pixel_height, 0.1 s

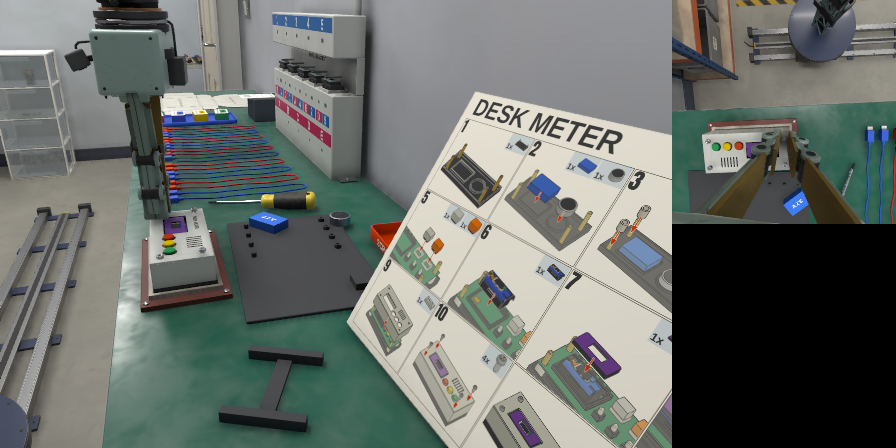R -263 267 695, 0 100 0, -15 0 99, 15. Base. Camera 346, 1 40 92, 100 -1 0

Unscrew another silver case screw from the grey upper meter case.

R156200079500500500493
